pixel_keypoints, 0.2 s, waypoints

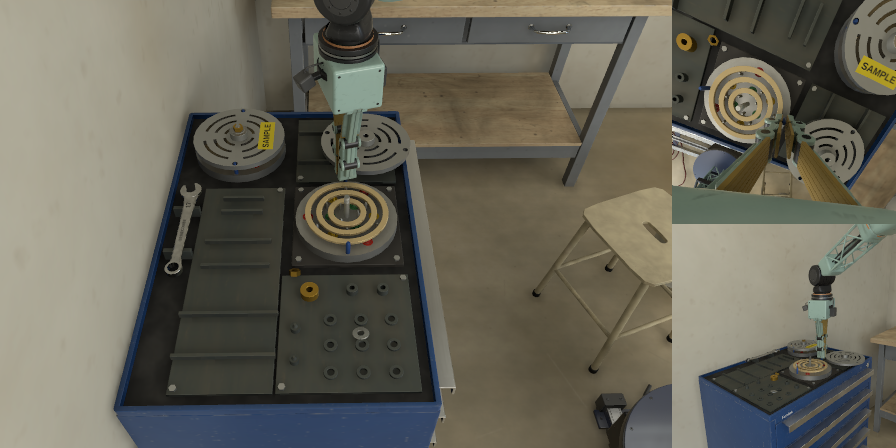R 18 -106 1033, 0 67 74, -28 -71 64, 6. Camera 763, 0 -67 -74

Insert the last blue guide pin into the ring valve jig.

R510335504510420505506409501
